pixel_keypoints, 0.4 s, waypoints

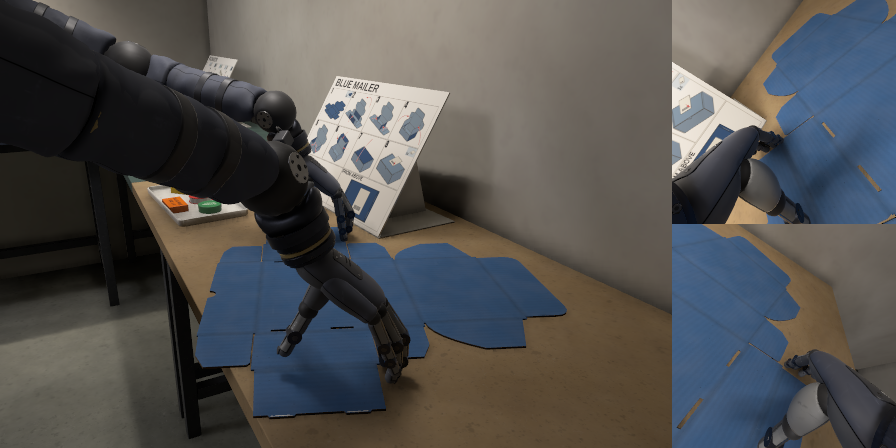R 1 148 599, -19 93 33, 98 16 11, 96, tips 15 -12 123, 21 106 124, 4 114 124, -13 107 122, -28 104 102. L -42 9 971, -21 92 32, -97 -17 -15, 96, tips 15 12 123, 21 -106 124, 4 -108 125, -13 -107 122, -28 -104 102. Base. Camera 1170, 1 -94 -34

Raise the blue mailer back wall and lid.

R509552508437686495535702512t500500500i500500500m501490502r500500500 L462415494418501487480515498t500500500i500500500m500503501 B500500500
